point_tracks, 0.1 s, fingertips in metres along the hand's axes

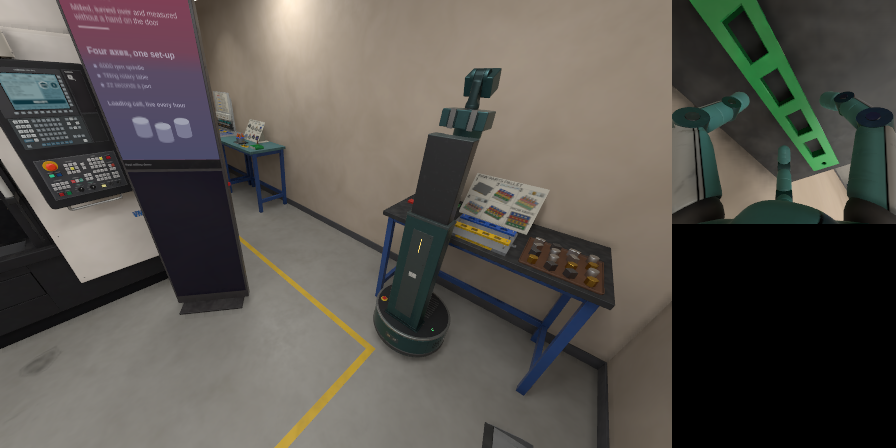R 833 -233 1922, -4 86 51, -97 -16 20, 92, tips 0 -54 153, 48 28 152, -47 27 153. Base. Camera 775, 4 -86 -50
0: (443.9, 179.3, 1.862)
1: (447.4, 194.7, 1.911)
2: (432.5, 192.8, 1.934)
3 thumb: (0.000, -0.054, 0.153)
4 index: (0.048, 0.028, 0.152)
5 middle: (-0.047, 0.027, 0.153)
base: (0.000, 0.000, 0.000)

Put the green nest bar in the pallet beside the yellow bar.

0: (444.0, 179.5, 1.865)
1: (447.4, 194.8, 1.914)
2: (432.6, 192.9, 1.937)
4 index: (0.048, 0.028, 0.153)
